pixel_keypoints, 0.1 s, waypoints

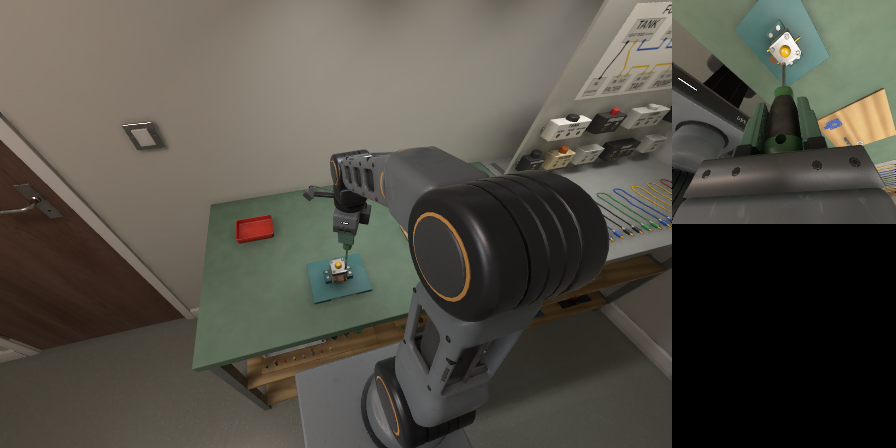R 30 23 636, 0 68 73, 24 -71 66, 31. Base. Head -15 47. Camera 715, 0 -68 -73

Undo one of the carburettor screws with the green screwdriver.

R513459507516522513507505499 B500500500 E502499
